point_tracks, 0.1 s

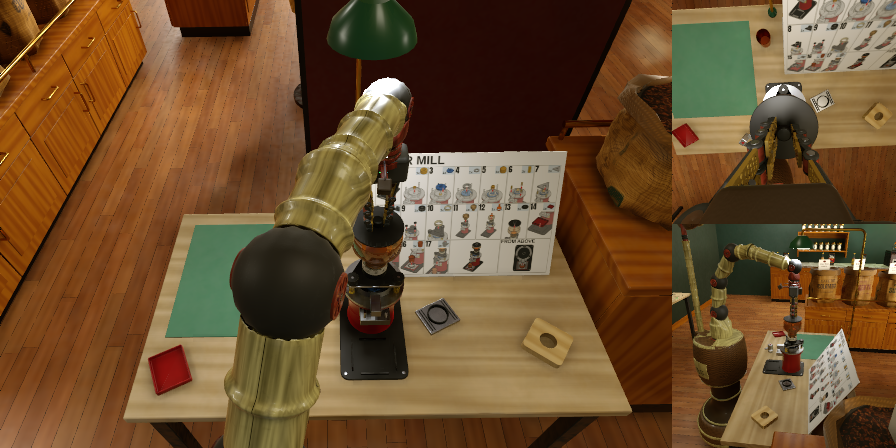R 90 -13 944, 1 67 75, 100 -1 -1, 22. Base. Camera 1084, -1 -67 -75
0: (381.4, 174.5, 0.854)
1: (367.9, 217.1, 0.944)
2: (387.8, 216.9, 0.943)
base: (0.000, 0.000, 0.000)

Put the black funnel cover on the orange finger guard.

0: (381.3, 175.5, 0.856)
1: (370.4, 217.9, 0.946)
2: (384.9, 217.7, 0.946)
